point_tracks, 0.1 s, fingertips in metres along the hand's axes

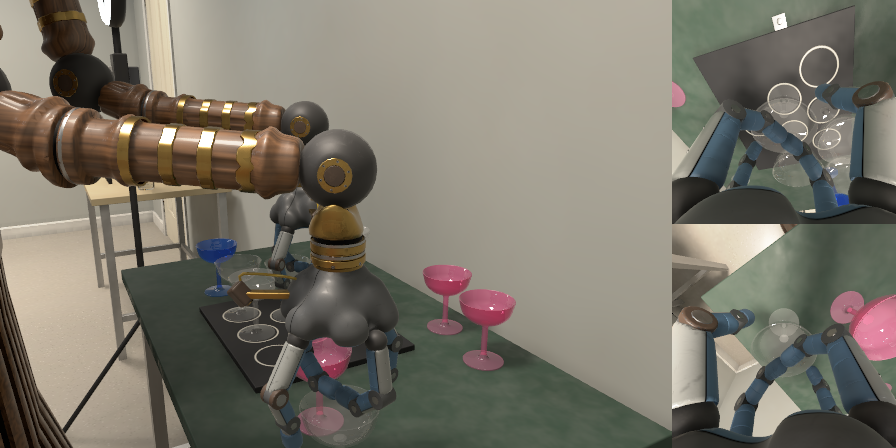R 4 216 646, 1 97 26, 74 -18 65, 115, tips 0 -67 179, 8 0 149, 0 67 179, -8 0 148. L -50 103 1024, 1 97 26, -54 22 -81, 117, tips 0 70 179, 8 0 148, 0 -67 180, -8 0 149. Base. Camera 486, -1 -97 -26
0: (337.5, 313.4, 0.615)
1: (292.5, 433.5, 0.602)
2: (378.0, 386.8, 0.690)
3 thumb: (0.000, -0.067, 0.179)
4 index: (0.008, 0.000, 0.149)
5 middle: (0.000, 0.067, 0.179)
6 ring: (-0.008, 0.000, 0.148)
10: (306.2, 215.9, 0.993)
11: (285.0, 291.0, 0.968)
12: (328.1, 268.3, 1.080)
13 thumb: (0.000, 0.070, 0.179)
14 index: (0.008, 0.000, 0.148)
15 middle: (0.000, -0.067, 0.180)
16 ring: (-0.008, 0.000, 0.149)
base: (0.000, 0.000, 0.000)

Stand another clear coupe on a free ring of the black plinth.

0: (337.6, 313.4, 0.615)
1: (292.6, 433.5, 0.602)
2: (378.1, 386.8, 0.690)
4 index: (0.000, 0.000, 0.142)
5 middle: (0.000, 0.068, 0.179)
6 ring: (-0.002, 0.000, 0.143)
10: (306.1, 215.9, 0.993)
11: (285.4, 290.7, 0.969)
12: (327.7, 268.5, 1.079)
13 thumb: (0.000, 0.068, 0.179)
14 index: (0.002, 0.000, 0.142)
15 middle: (0.000, -0.067, 0.179)
16 ring: (0.000, 0.000, 0.142)
